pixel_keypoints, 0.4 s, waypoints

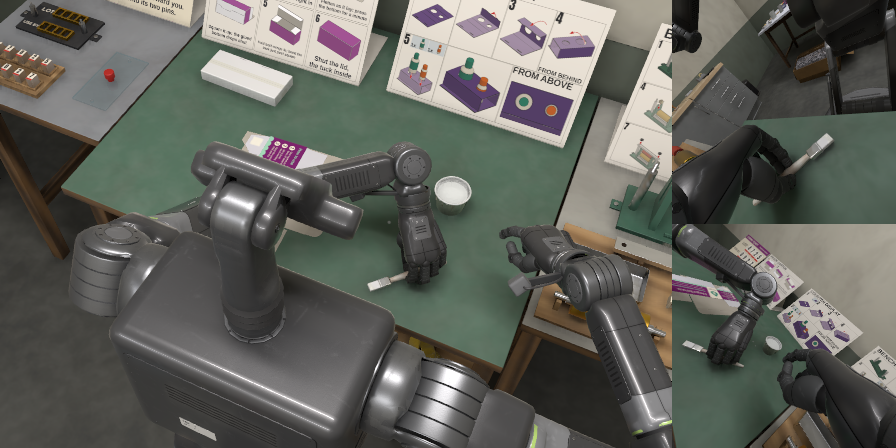R 309 73 1209, -11 43 90, -15 -90 41, 0, tips 32 78 95, 28 109 122, 5 40 64, -10 38 59, -22 37 54. L 141 91 1372, -1 59 81, -28 -78 56, 7, tips 16 -34 125, 20 -57 125, 4 -56 124, -13 -51 120, -28 -54 110. Base. Camera 1976, 1 -59 -81

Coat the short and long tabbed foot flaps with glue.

R708519500t500500501i500500500m500500500r500500500l500500500 L578516500571563499574576502t500488497i500506498m500504499r500500500 B500500500
